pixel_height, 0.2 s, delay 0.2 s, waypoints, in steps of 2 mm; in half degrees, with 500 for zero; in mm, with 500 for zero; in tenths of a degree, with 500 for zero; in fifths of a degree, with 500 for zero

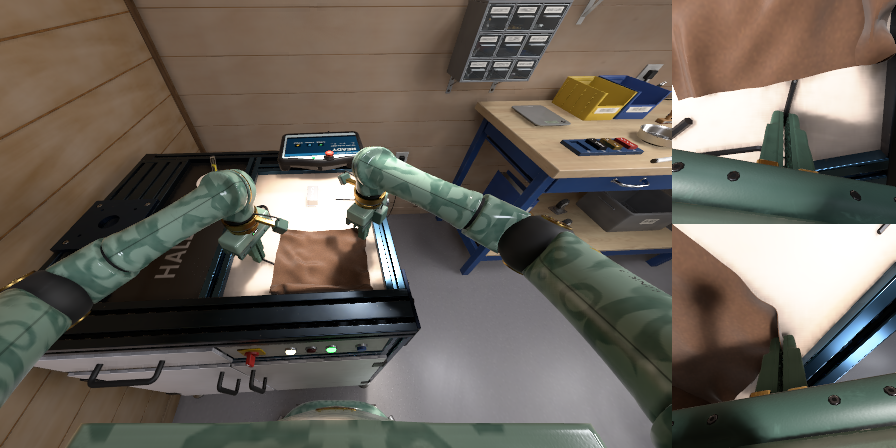R 74 467 377, 0 100 0, 60 0 80, 2. L -194 474 310, -1 100 0, -40 0 -92, 4. Base. Head 0 49. Camera 1388, 0 75 66, 100 0 0

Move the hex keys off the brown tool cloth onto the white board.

R363232461500500500503 L251256458500500500496 B500500500 E500500
